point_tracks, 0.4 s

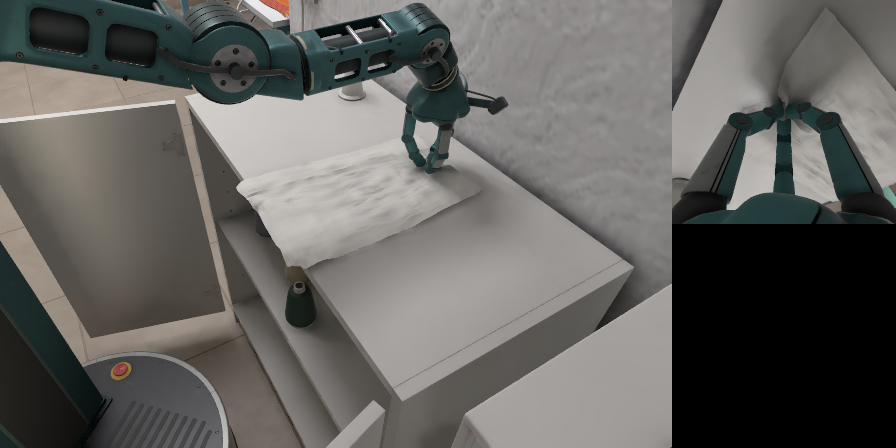R 159 -110 820, -1 74 67, -73 45 -51, 3, tips 0 -9 154, 10 6 154, -8 5 154. Camera 1287, 1 -74 -67
0: (437.8, 95.6, 0.740)
1: (431.3, 156.8, 0.826)
2: (422.7, 162.0, 0.814)
3: (0.000, -0.009, 0.154)
4: (0.010, 0.006, 0.154)
5: (-0.008, 0.005, 0.154)

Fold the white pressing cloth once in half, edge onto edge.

0: (434.8, 81.6, 0.716)
1: (427.6, 146.5, 0.802)
2: (420.0, 150.9, 0.792)
3: (0.000, -0.001, 0.150)
4: (0.000, -0.001, 0.149)
5: (0.001, 0.000, 0.149)
